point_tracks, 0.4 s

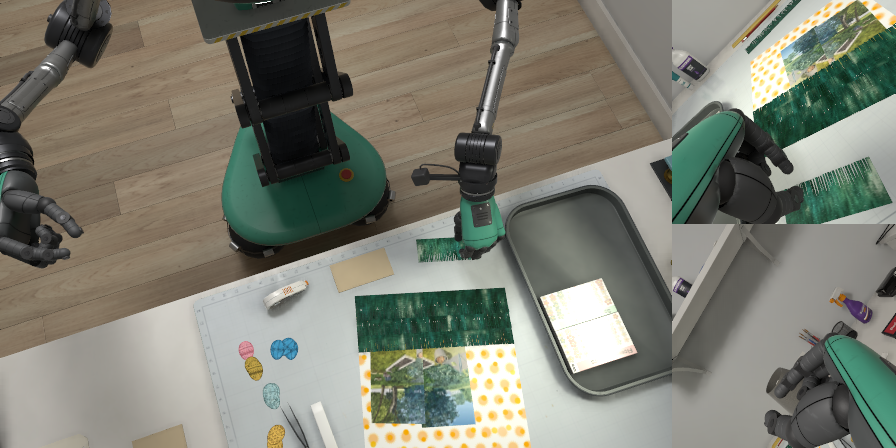R -340 24 654, 93 32 -19, -37 89 -26, 7, tips 15 29 124, 16 59 126, 6 43 74, -10 40 66, -21 39 60. L 245 41 1016, 0 35 94, -21 -91 35, 7, tips 15 -29 124, 16 -59 126, 6 -43 74, -10 -40 67, -22 -39 60. Camera 1048, 0 -33 -94
0: (-12.7, 211.8, 0.677)
1: (68.9, 232.8, 0.657)
2: (58.3, 252.1, 0.650)
3: (0.015, 0.029, 0.124)
4: (0.016, 0.059, 0.126)
5: (0.006, 0.043, 0.074)
6: (-0.010, 0.040, 0.066)
7: (-0.021, 0.039, 0.060)
10: (476.2, 222.4, 0.904)
11: (458.7, 238.0, 1.021)
12: (462.7, 250.6, 1.012)
13: (0.015, -0.029, 0.124)
14: (0.016, -0.059, 0.126)
15: (0.006, -0.043, 0.074)
16: (-0.010, -0.040, 0.067)
17: (-0.022, -0.039, 0.060)

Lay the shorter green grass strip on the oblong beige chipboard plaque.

0: (-12.9, 211.6, 0.677)
1: (67.5, 234.9, 0.656)
2: (59.5, 249.4, 0.651)
3: (0.015, 0.037, 0.124)
4: (0.016, 0.057, 0.126)
7: (-0.021, 0.039, 0.059)
10: (478.3, 229.6, 0.909)
11: (460.0, 241.8, 1.027)
12: (462.8, 251.4, 1.021)
13: (0.015, -0.037, 0.124)
14: (0.016, -0.057, 0.126)
16: (-0.010, -0.040, 0.066)
